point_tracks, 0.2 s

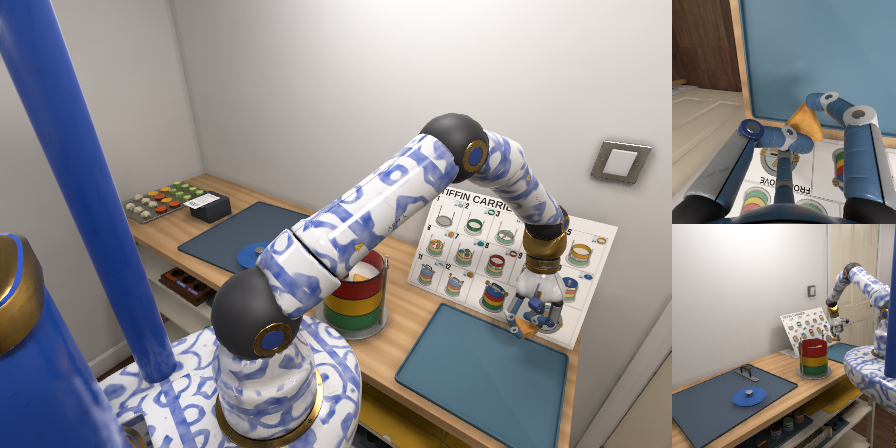R 435 232 732, 11 95 30, -41 -23 88, 47, tips 0 23 115, 31 18 148, -30 18 148. Base. Camera 648, 0 -87 -50
0: (539.9, 280.2, 0.696)
1: (550.8, 338.1, 0.702)
2: (521.8, 322.3, 0.761)
3: (0.000, 0.023, 0.115)
4: (0.031, 0.018, 0.148)
5: (-0.030, 0.018, 0.148)
base: (0.000, 0.000, 0.000)

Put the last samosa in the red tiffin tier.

0: (532.9, 257.5, 0.679)
1: (540.2, 314.1, 0.697)
2: (515.8, 303.6, 0.739)
3: (0.000, 0.023, 0.114)
4: (0.020, 0.016, 0.145)
5: (-0.019, 0.017, 0.145)
